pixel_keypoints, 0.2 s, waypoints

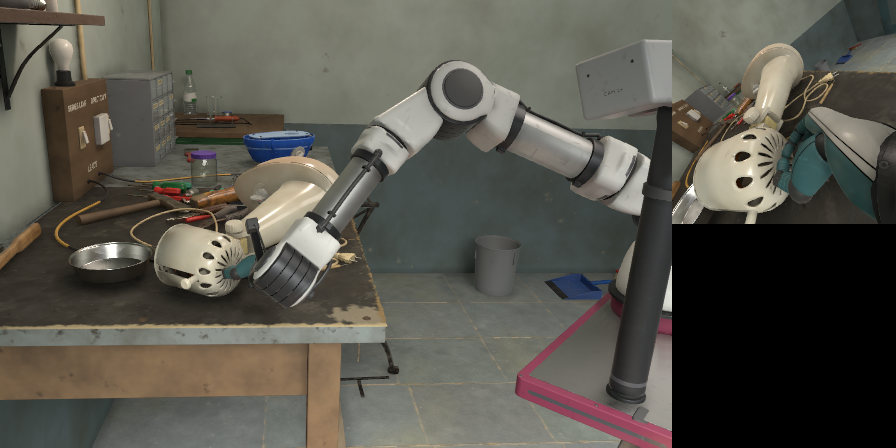R -183 85 1058, -82 20 54, 53 -12 84, 0, tips 19 38 107, 19 55 108, 6 44 66, -10 42 58. Camera 457, 3 -95 -30

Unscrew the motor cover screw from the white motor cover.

R445557494393574502400567501t499505498i500497498m500500499r500500500
